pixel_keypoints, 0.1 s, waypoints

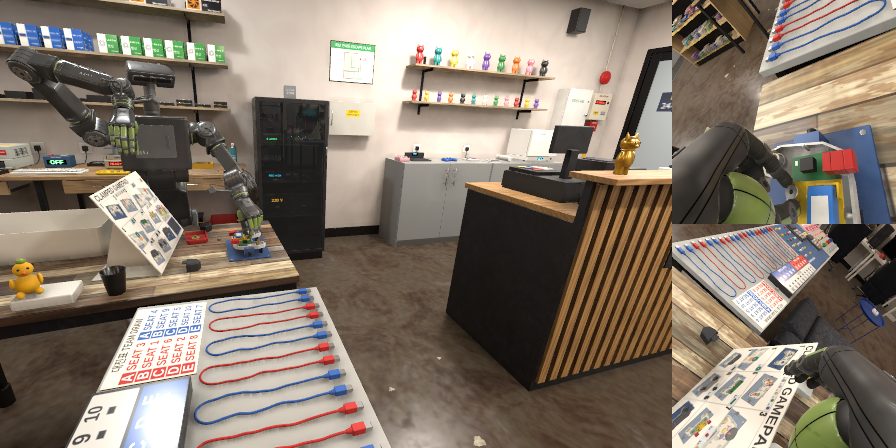R -715 -263 1105, -4 95 32, 41 31 -86, 96, tips 15 -12 123, 21 106 124, 4 106 125, -13 107 122, -28 104 102. L -335 40 1197, -5 94 32, -74 -25 62, 3, tips 13 -34 124, 16 -61 125, 6 -44 72, -10 -40 65, -22 -39 59. Base. Camera 1244, 4 -95 -32

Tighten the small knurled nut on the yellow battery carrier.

R291333501299385501295390501 L410469499412514498412515501t503487496i502512496m500500497r500500497l500500497 B500500500
